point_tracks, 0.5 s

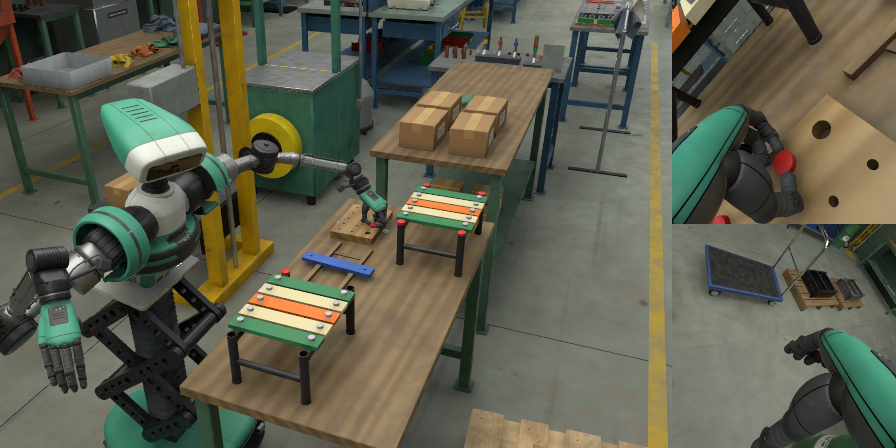R -519 285 1315, 2 87 49, 36 45 -82, 96, tips 15 -12 123, 21 106 124, 4 106 125, -13 107 122, -28 104 102. L 138 12 2377, 2 88 48, -80 -27 53, 13, tips 18 -27 107, 17 -65 108, 6 -44 74, -10 -40 66, -21 -39 60. Base. Camera 1179, -2 -88 -48
0: (64.3, 316.3, 1.257)
1: (76.5, 346.9, 1.363)
2: (78.9, 382.7, 1.268)
3: (0.015, -0.012, 0.123)
4: (0.021, 0.106, 0.124)
5: (0.004, 0.106, 0.125)
6: (-0.013, 0.107, 0.122)
7: (-0.028, 0.104, 0.102)
10: (373.2, 196.7, 2.319)
11: (369.2, 225.0, 2.385)
12: (376.7, 227.5, 2.368)
13: (0.018, -0.027, 0.107)
14: (0.017, -0.065, 0.108)
15: (0.006, -0.044, 0.074)
16: (-0.010, -0.040, 0.066)
17: (-0.021, -0.039, 0.060)
base: (0.000, 0.000, 0.000)

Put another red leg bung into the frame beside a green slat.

0: (64.6, 316.3, 1.257)
1: (76.7, 346.8, 1.363)
2: (79.1, 382.7, 1.268)
10: (373.2, 197.1, 2.320)
11: (370.6, 225.8, 2.383)
12: (375.1, 227.3, 2.372)
13: (0.018, -0.031, 0.105)
14: (0.019, -0.060, 0.106)
15: (0.006, -0.044, 0.071)
16: (-0.010, -0.040, 0.063)
17: (-0.021, -0.039, 0.056)
